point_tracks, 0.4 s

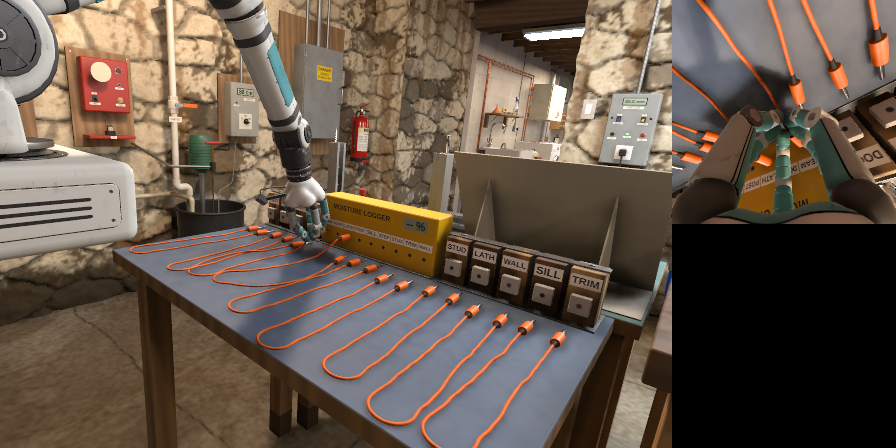R -65 25 1005, 13 89 43, 63 -41 66, 12, tips 0 -14 147, 11 -4 145, 9 11 146, -9 10 146, -11 -4 145. Base. Camera 1074, 6 -97 -24
0: (301.1, 188.5, 0.953)
1: (304.8, 235.8, 0.994)
2: (313.4, 230.2, 1.015)
3: (0.000, -0.014, 0.147)
4: (0.011, -0.004, 0.145)
5: (0.009, 0.011, 0.146)
6: (-0.009, 0.010, 0.146)
7: (-0.011, -0.004, 0.145)
base: (0.000, 0.000, 0.000)

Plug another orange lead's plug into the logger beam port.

0: (305.1, 187.1, 0.962)
1: (310.3, 233.0, 1.007)
2: (315.5, 229.6, 1.021)
3: (0.000, -0.002, 0.140)
4: (-0.002, 0.001, 0.138)
5: (-0.001, -0.001, 0.138)
6: (0.001, -0.002, 0.137)
7: (0.001, 0.000, 0.138)
